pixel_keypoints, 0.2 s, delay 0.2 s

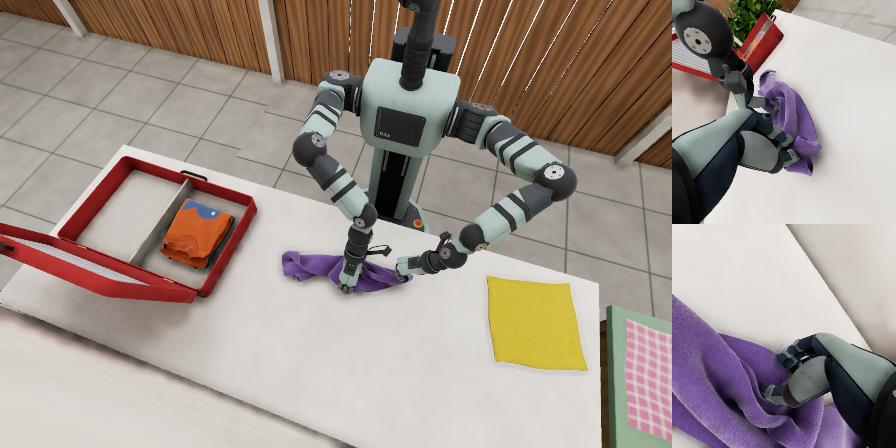R 55 182 1112, 7 37 93, -39 86 -31, 37, tips 13 15 104, 17 65 105, 4 65 105, -11 65 102. L 207 146 1071, 0 49 87, 99 9 -5, 0, tips 12 -29 105, 18 -41 105, 3 -40 106, -11 -38 103. Base. Camera 1082, 0 -48 -87

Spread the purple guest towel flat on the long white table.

R515569503519574501513595502t500500500m500499500r500500500 L574546500571570500561569500t504471486i497516491m501510494r500500500 B500500500
